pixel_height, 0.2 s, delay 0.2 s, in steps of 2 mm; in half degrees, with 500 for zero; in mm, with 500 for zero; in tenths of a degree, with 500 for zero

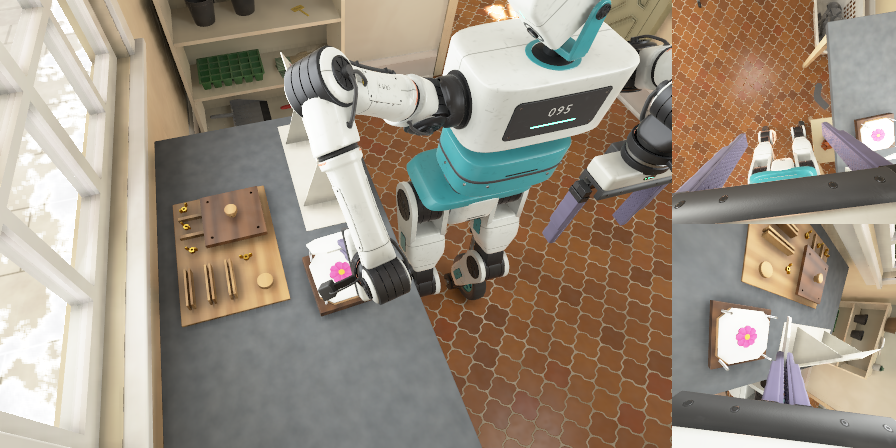R 12 755 461, -23 71 67, -23 -71 67, 3. L 428 603 407, 0 100 0, -97 0 -26, 128. Base. Camera 1769, -1 83 56, 100 1 0

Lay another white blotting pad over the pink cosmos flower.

R346252498500500500498 L586224583500500500500
